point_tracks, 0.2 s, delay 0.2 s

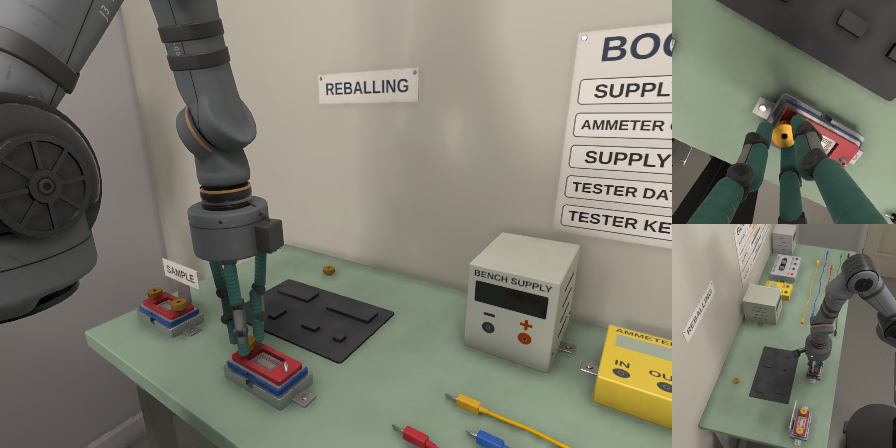R -130 162 578, 4 95 31, 82 -21 53, 24. Base. Camera 384, -4 -95 -31
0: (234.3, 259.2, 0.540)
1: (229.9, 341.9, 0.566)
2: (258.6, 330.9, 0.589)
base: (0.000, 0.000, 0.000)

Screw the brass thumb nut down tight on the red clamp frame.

0: (234.8, 258.7, 0.540)
1: (230.6, 335.4, 0.580)
2: (258.5, 335.9, 0.576)
